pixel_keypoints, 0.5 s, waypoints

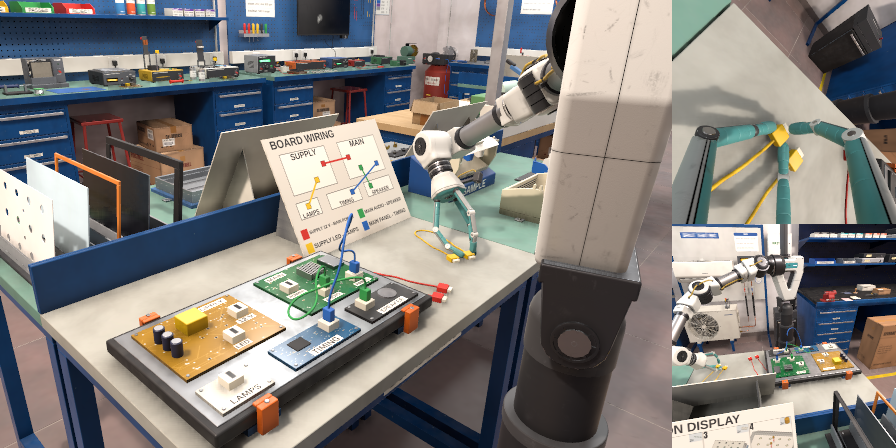R 317 63 1240, 25 91 -34, -66 -10 -74, 21, tips 0 -18 199, 12 7 198, -17 9 199. Base. Camera 1377, 2 -93 -37

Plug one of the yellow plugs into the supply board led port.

R616464496634532492629531501t500502499i501501500m504497499 B501500500
